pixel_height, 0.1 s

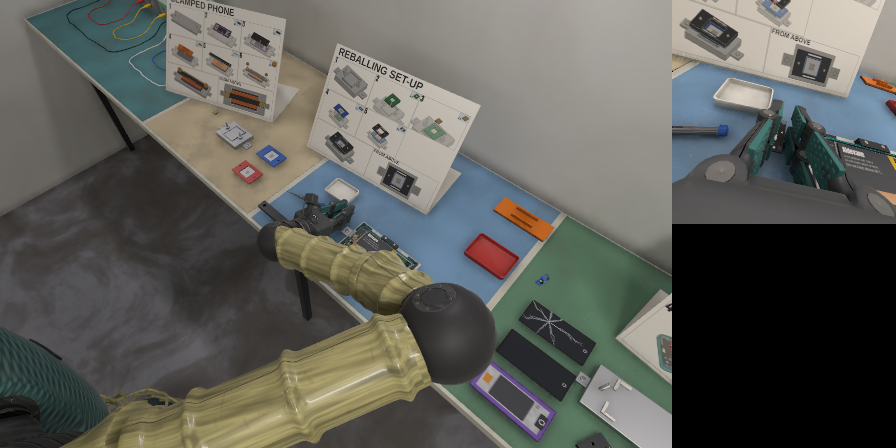R 13 824 628, 64 41 66, 72 0 -70, 14. Base. Camera 856, -1 81 58, 100 1 0

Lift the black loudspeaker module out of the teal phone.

R342211032500500500498 B500500500
